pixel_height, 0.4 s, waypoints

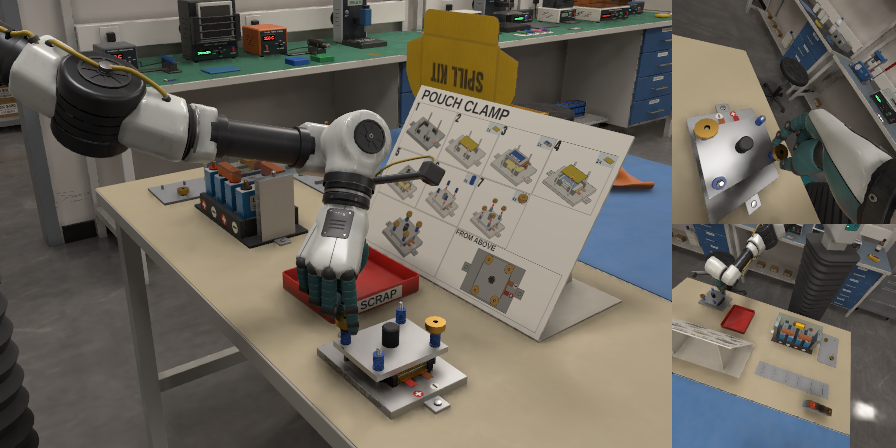R 8 438 723, 0 100 0, -28 0 -96, 3, tips 2 34 125, 28 58 126, 7 45 69, -10 41 62, -22 40 56. Base. Camera 514, 0 40 92, 100 1 0

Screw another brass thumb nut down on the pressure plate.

R344317076500500500497t513505498i491495497m500500500l500500500 B500500500
